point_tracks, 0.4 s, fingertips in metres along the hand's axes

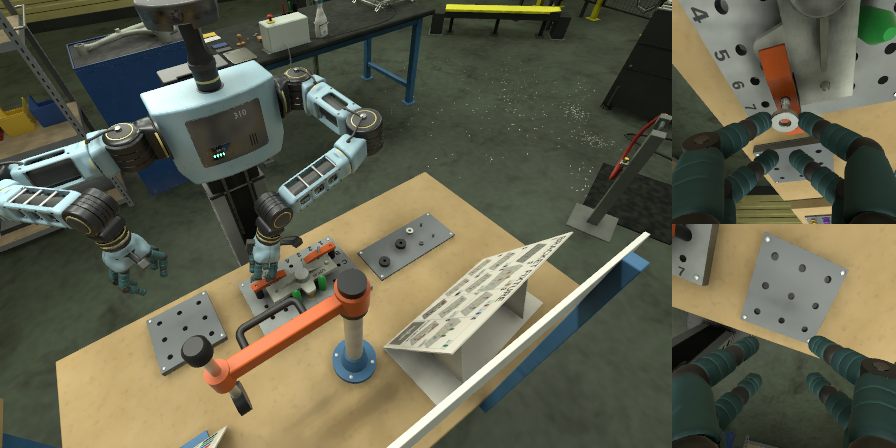R -439 126 788, 5 67 74, -57 63 -53, 40, tips 19 -28 131, 19 28 131, -19 28 131, -19 -28 130. L -202 129 901, -28 72 63, 31 69 -65, 19, tips 19 18 131, 19 -17 131, -19 -12 129, -19 13 129. Base. Camera 862, -5 -67 -74
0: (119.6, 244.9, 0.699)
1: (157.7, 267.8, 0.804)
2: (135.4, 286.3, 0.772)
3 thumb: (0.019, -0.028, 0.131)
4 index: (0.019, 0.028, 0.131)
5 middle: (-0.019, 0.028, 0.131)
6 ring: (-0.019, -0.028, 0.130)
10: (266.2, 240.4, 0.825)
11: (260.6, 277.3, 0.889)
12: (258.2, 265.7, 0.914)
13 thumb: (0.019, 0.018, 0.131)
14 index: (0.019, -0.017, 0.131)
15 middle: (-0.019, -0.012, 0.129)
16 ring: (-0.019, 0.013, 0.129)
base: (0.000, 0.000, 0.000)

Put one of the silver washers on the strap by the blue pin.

0: (119.7, 244.9, 0.699)
1: (157.7, 267.8, 0.804)
2: (135.4, 286.2, 0.772)
3 thumb: (0.019, -0.029, 0.130)
4 index: (0.019, 0.029, 0.131)
5 middle: (-0.019, 0.029, 0.131)
10: (268.0, 242.7, 0.832)
11: (261.4, 276.8, 0.900)
12: (259.9, 269.8, 0.916)
13 thumb: (0.019, 0.015, 0.130)
14 index: (0.019, -0.011, 0.129)
15 middle: (-0.019, -0.013, 0.129)
